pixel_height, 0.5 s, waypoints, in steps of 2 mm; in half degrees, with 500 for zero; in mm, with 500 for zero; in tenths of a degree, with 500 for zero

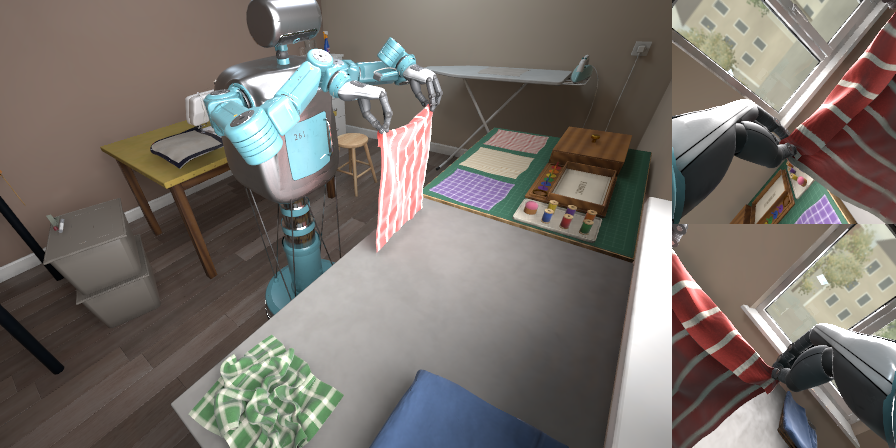R 97 283 804, 31 92 -25, 82 -39 -41, 0, tips 18 45 122, 22 55 126, 7 48 122. L 273 300 1017, 31 92 -25, -56 39 73, 0, tips 18 -44 123, 22 -56 126, 4 -48 122. Base. Camera 1461, -4 58 81, 100 7 0

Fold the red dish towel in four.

R397145571496500494500t502533480i497471484m498493496 L443119563496500495500t503466479i496528485m501508495 B500500500
